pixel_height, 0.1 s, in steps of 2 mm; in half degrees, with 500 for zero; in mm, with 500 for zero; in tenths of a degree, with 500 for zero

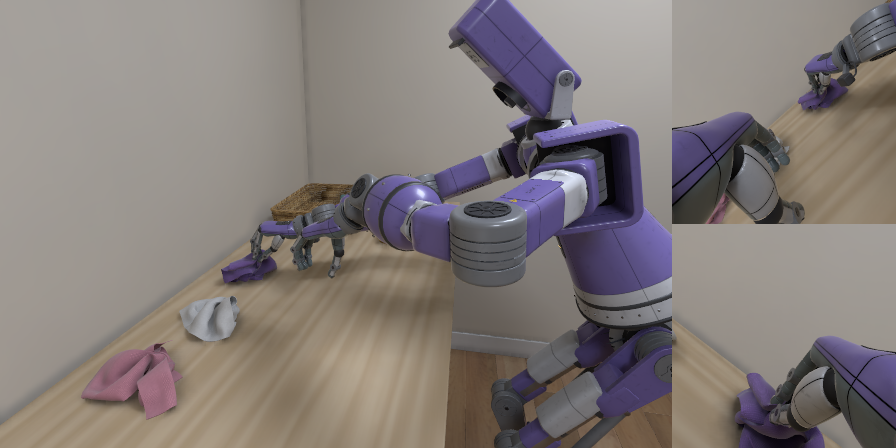R -232 460 1166, -55 83 6, -83 -56 9, 0, tips 15 37 126, 22 51 126, 5 50 127, -12 47 122. L -46 380 888, -15 98 9, 84 17 -51, 45, tips 15 -17 125, 21 -77 126, 4 -77 125, -13 -77 121. Base. Camera 1333, -1 30 95, 100 3 0

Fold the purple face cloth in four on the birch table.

R258250443500500499500t501522492i498487495m500493496r500500500 L319266476500500500501t500500500i500500499m500500500r500500500 B500500500
